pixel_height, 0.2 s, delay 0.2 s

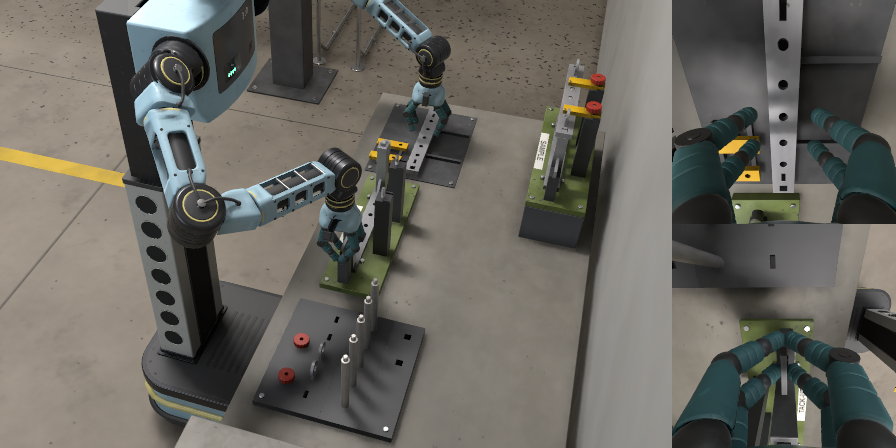R 14 1207 1219, 3 100 -1, -95 3 30, 0, tips 19 -6 130, 19 7 130, -19 9 131, -19 -9 131. L 242 1268 1756, 0 100 0, 95 0 -32, 50, tips 18 33 131, 19 -33 131, -19 -33 131, -19 33 131. Base. Camera 1319, 0 68 73, 100 0 0

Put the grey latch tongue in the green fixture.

R341251104501501501500t500502499i500497498m500494498r500506498 L425124050500500500501t500500500i500500500m500499500r500501500 B500500500
